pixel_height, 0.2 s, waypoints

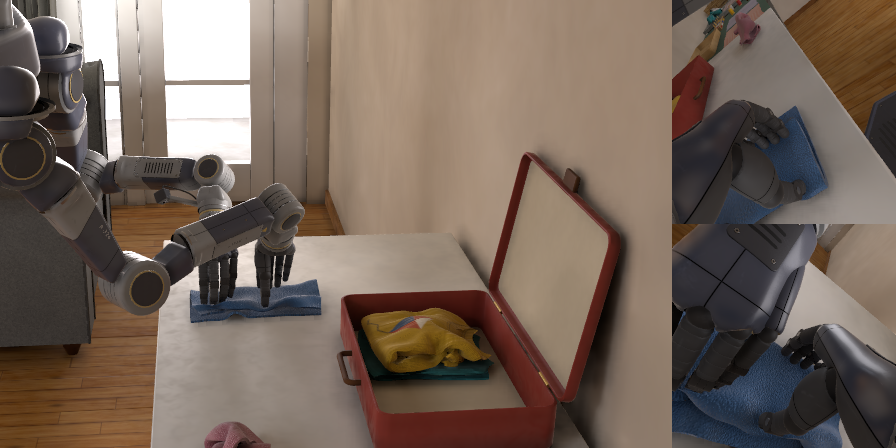R -121 837 1860, -5 100 -3, -10 2 99, 73, tips 15 3 124, 21 92 125, 4 89 125, -13 89 121, -28 89 109. L -231 837 1846, -4 99 -12, -16 11 98, 55, tips 15 -12 124, 21 -82 126, 4 -82 125, -13 -83 122, -27 -85 110. Base. Camera 858, 1 35 94, 100 -2 0

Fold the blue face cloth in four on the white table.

R263292020500500500508t500497500i500499501m500505500r500501500l500501500 L206294018501500501529t500520498i500490499m500490500r500492499l500495499 B500500500
